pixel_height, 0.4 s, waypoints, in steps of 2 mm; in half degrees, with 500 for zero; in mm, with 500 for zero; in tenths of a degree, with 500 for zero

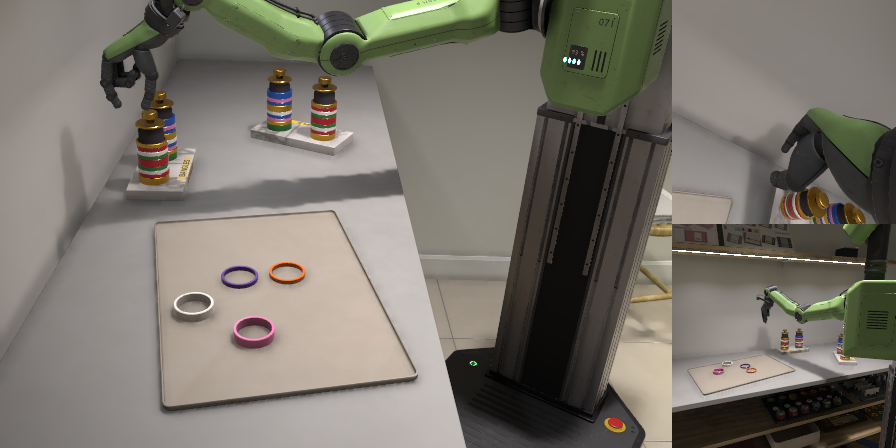R -326 415 1189, 0 100 0, -100 0 6, 19, tips 16 23 124, 15 71 125, 6 43 74, -10 40 66. Base. Camera 1450, 2 47 88, 100 -5 0

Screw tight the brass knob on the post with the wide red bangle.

done
